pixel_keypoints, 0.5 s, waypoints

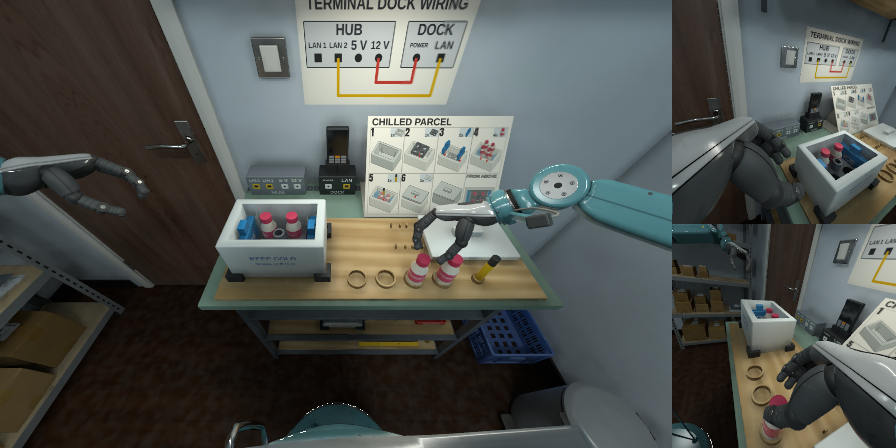R 198 57 472, -36 85 39, -71 -52 48, 36, tips 15 21 125, 22 72 125, 4 73 125. L -380 -44 411, 70 55 45, -14 73 -67, 39, tips 15 -20 124, 21 -74 125, 4 -74 125. Base. Head -3 47. Camera 524, 0 -68 -73

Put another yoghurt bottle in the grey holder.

R618480563601562555576538558t500498500i500502501m500502500 L210395500280481495306447504t500500500i500500500m500500500 B500500500 E500500
